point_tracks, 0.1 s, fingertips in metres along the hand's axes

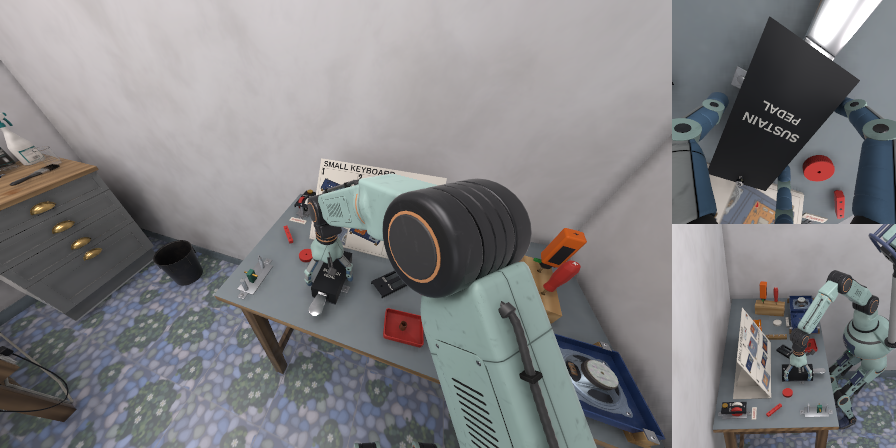R -27 148 711, -2 74 67, -94 -24 24, 123, tips 0 -75 146, 57 34 147, -58 34 147. Base. Camera 617, 0 -75 -66
0: (326.0, 243.8, 0.630)
1: (348.0, 276.3, 0.693)
2: (305.9, 263.1, 0.728)
3 thumb: (0.000, -0.075, 0.146)
4 index: (0.057, 0.034, 0.147)
5 middle: (-0.058, 0.034, 0.147)
base: (0.000, 0.000, 0.000)

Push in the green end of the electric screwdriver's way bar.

0: (326.0, 243.8, 0.630)
1: (347.3, 276.0, 0.694)
2: (306.6, 263.3, 0.727)
3 thumb: (0.000, -0.068, 0.147)
4 index: (0.058, 0.033, 0.147)
5 middle: (-0.059, 0.034, 0.147)
